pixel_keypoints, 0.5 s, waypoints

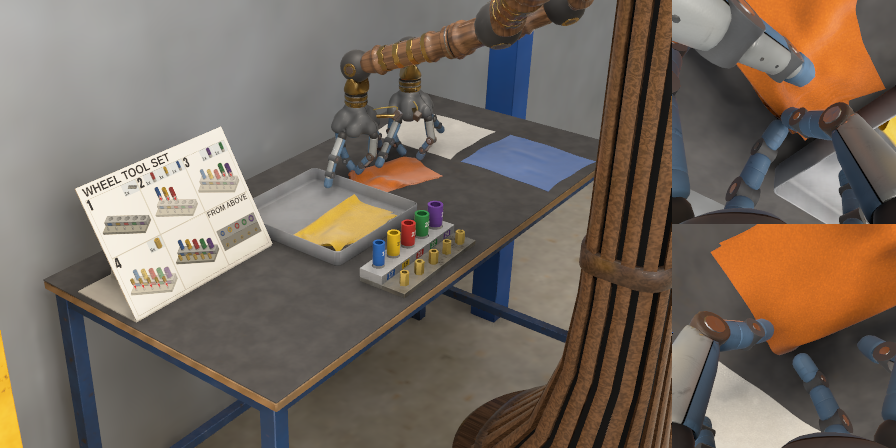R 207 -199 2763, 5 89 45, -78 -25 58, 36, tips 0 -28 179, 146 0 158, 0 27 179, -146 0 157. L 51 -150 2666, 0 88 47, 79 29 -54, 0, tips 0 10 177, 116 0 177, 0 -8 177, -116 0 177. Base. Camera 1166, 0 -88 -47

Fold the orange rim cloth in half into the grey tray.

R571336502581402501562395503t500500500i500500499m500500500r500500500 L519352500t500479486i500500500m500530477r500500500 B500500500
